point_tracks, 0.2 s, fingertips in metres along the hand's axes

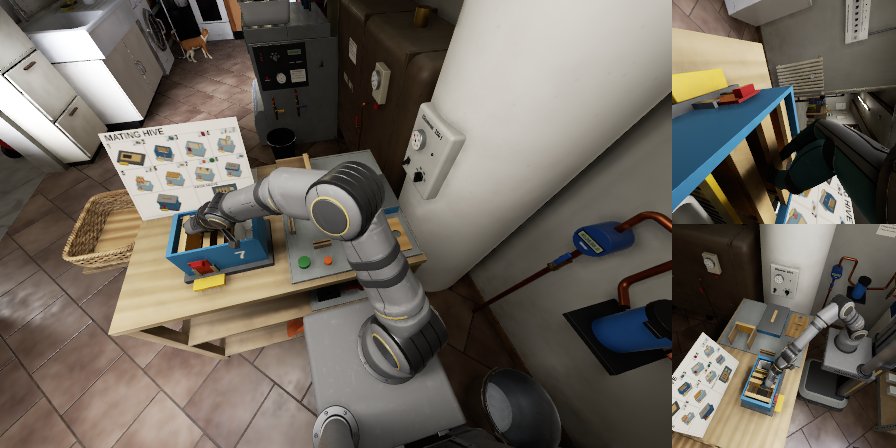R -371 10 667, -16 4 99, -97 18 -17, 6, tips 13 25 104, 13 51 106, 5 37 54. Base. Camera 694, 0 -58 -82
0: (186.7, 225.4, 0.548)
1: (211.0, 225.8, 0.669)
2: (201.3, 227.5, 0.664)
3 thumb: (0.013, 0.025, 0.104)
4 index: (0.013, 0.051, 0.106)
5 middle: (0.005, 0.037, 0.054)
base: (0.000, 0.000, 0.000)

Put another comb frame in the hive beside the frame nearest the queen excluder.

0: (188.3, 227.5, 0.554)
1: (211.0, 227.7, 0.674)
2: (203.7, 229.0, 0.671)
3 thumb: (0.014, 0.037, 0.101)
4 index: (0.015, 0.039, 0.102)
